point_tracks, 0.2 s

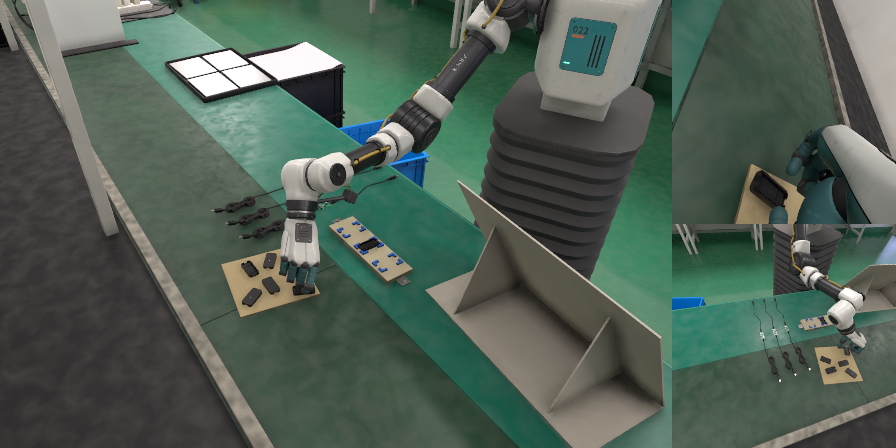R -71 124 1124, -19 81 55, 16 58 -80, 19, tips 17 23 107, 17 71 108, 6 44 74, -10 40 66, -21 39 60. Base. Camera 810, -1 -79 -61
0: (310.1, 236.5, 1.058)
1: (299.7, 276.5, 1.140)
2: (301.9, 289.1, 1.108)
3: (0.017, 0.023, 0.107)
4: (0.017, 0.071, 0.108)
5: (0.006, 0.044, 0.074)
6: (-0.010, 0.040, 0.066)
7: (-0.021, 0.039, 0.060)
base: (0.000, 0.000, 0.000)

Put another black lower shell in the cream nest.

0: (311.7, 244.4, 1.067)
1: (300.9, 283.4, 1.148)
2: (302.9, 296.2, 1.117)
3: (0.016, 0.023, 0.107)
5: (0.006, 0.044, 0.073)
7: (-0.021, 0.039, 0.059)
